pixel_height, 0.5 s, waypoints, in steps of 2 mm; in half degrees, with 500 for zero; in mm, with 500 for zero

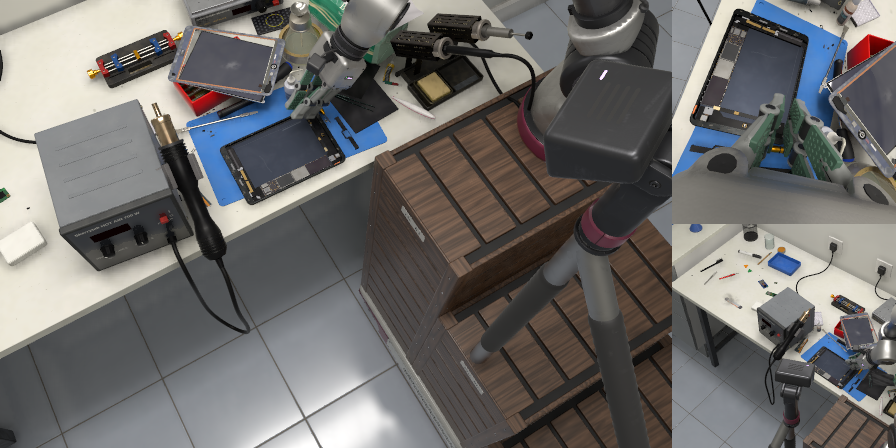R -59 971 666, -53 81 -24, -47 -4 88, 11. Camera 1821, 0 91 40, 100 0 0

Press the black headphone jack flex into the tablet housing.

R302107422500500500496
